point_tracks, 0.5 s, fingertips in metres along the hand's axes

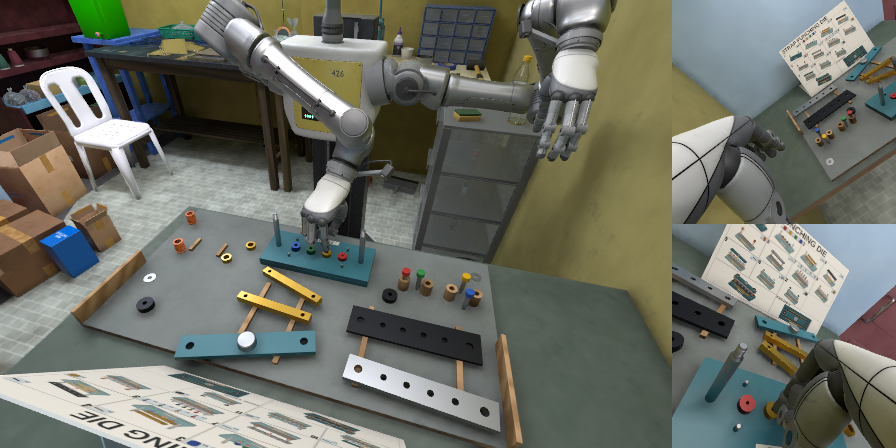R -23 47 679, -7 82 57, -58 43 -69, 0, tips 23 48 87, 19 51 134, 7 47 80, -11 44 71. L 387 -163 601, -2 78 63, 27 -60 75, 104, tips 9 10 133, 25 -112 135, 7 -113 135, -11 -113 131. Base. Camera 517, 2 -78 -63
0: (327.2, 196.3, 0.611)
1: (327.0, 242.9, 0.686)
2: (321.4, 247.4, 0.672)
3 thumb: (0.023, 0.048, 0.087)
4 index: (0.019, 0.051, 0.134)
5 middle: (0.007, 0.047, 0.080)
6 ring: (-0.011, 0.044, 0.071)
10: (570.3, 68.1, 0.526)
11: (533.0, 124.7, 0.648)
12: (547.1, 150.9, 0.555)
13 thumb: (0.009, 0.010, 0.133)
14 index: (0.025, -0.112, 0.135)
15 middle: (0.007, -0.113, 0.135)
16 ring: (-0.011, -0.113, 0.131)
base: (0.000, 0.000, 0.000)

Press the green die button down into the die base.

0: (311.0, 188.3, 0.610)
1: (312.6, 235.8, 0.685)
2: (306.7, 240.1, 0.671)
3 thumb: (0.022, 0.047, 0.087)
4 index: (0.018, 0.052, 0.135)
10: (569.9, 67.1, 0.526)
11: (532.7, 123.9, 0.648)
12: (546.8, 150.0, 0.555)
